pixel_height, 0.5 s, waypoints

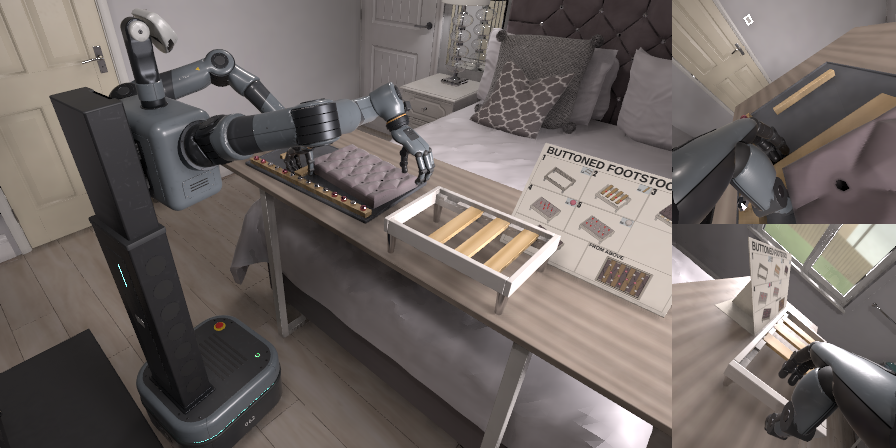R 215 582 1111, -1 100 1, 70 1 -72, 52, tips 17 12 124, 27 81 125, 6 81 125, -16 81 121. L -132 742 1456, 7 99 7, 72 0 -69, 52, tips 16 -12 124, 27 -81 125, 6 -81 124, -16 -81 121. Base. Camera 767, -1 56 83, 100 2 0

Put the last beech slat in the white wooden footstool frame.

R414172184501500500501t500500500i500500500m500500500r500500500 L303168023500500500470t502485498i499511499m500507499r501512500 B499500500
